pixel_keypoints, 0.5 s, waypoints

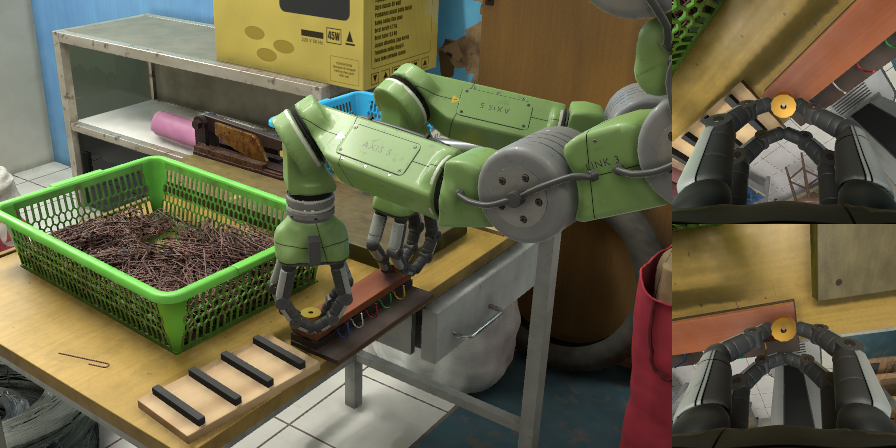R 100 60 1264, 1 91 41, 72 -29 63, 21, tips 19 -19 146, 18 19 146, -18 6 141, -18 -5 141. L -30 124 1121, 1 91 41, 99 -6 11, 21, tips 19 18 147, 18 -20 147, -18 -6 142, -18 6 142. Base. Camera 621, -1 -91 -41

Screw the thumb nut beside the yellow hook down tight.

R556447497545559511563563484t500517493i500477490m500492496r500509496 L461513506470642496458630517t500482493i500525489m500512494r500488494 B500500500
